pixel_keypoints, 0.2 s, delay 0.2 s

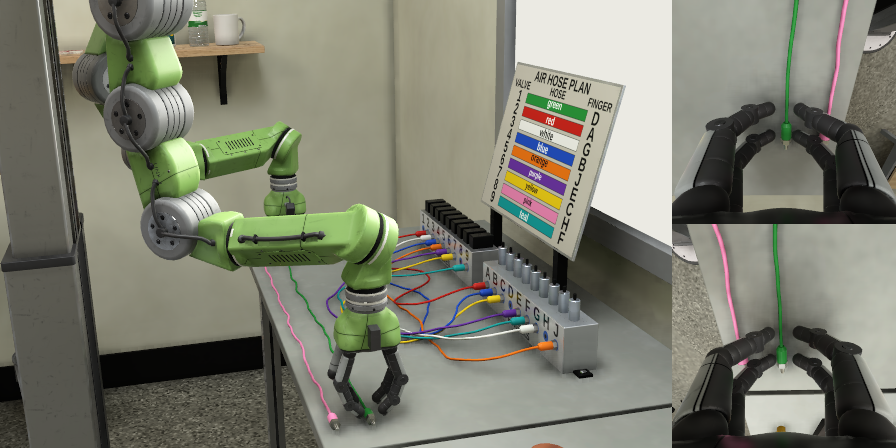R 47 260 1280, 3 96 28, 98 -8 19, 19, tips 18 -17 147, 18 18 147, -18 18 147, -18 -17 147. L -110 65 1969, 3 96 28, -98 8 -17, 20, tips 18 18 147, 18 -18 147, -18 -18 146, -18 18 147. Base. Camera 1429, -4 -96 -28

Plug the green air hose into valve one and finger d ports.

R529661502519775503542772502t500503500i500497500m500497500r500503500 L448472502443550502457547502t500497500i500502500m500502500r500497500 B500500500
